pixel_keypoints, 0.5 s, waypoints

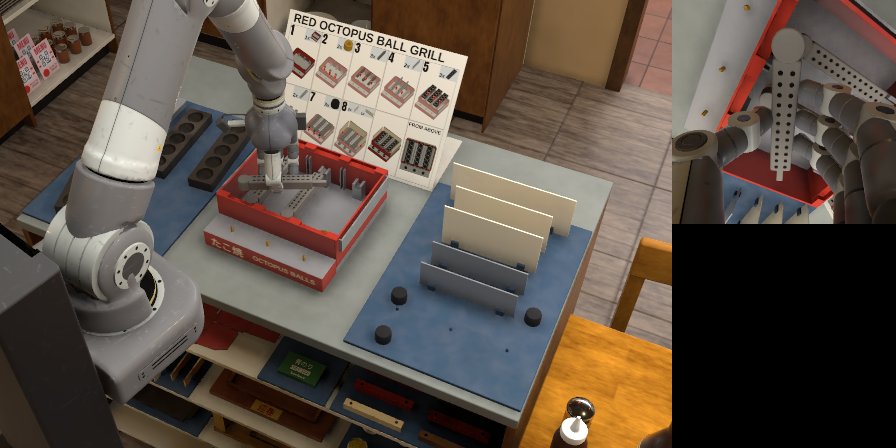R -116 -95 1700, 3 71 71, 1 -71 71, 19, tips 0 -22 175, 30 20 178, 0 20 178, -30 20 178. Base. Camera 2146, -1 -70 -72

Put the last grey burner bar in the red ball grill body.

R472356500479432504472423496t500514495i500492497m500491497r500491497 B500500500
